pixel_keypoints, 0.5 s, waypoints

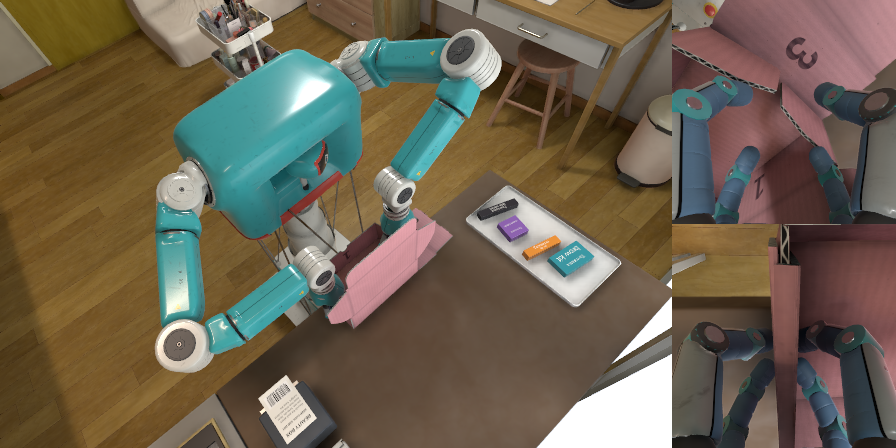R -7 199 1023, 19 51 84, 98 -2 -20, 19, tips 0 -17 120, 16 0 120, 0 15 120, -17 0 120. L 163 44 1037, 17 58 79, 77 -58 26, 60, tips 0 37 123, 37 0 123, 0 -37 123, -38 0 124. Base. Camera 1739, -14 -55 -82

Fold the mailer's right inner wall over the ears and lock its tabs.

R486588500491615499503615501t500500500i500500499m500499499r501500499 L557474488578494497541540483t500529500i529500500m500471500r472500500 B500500500
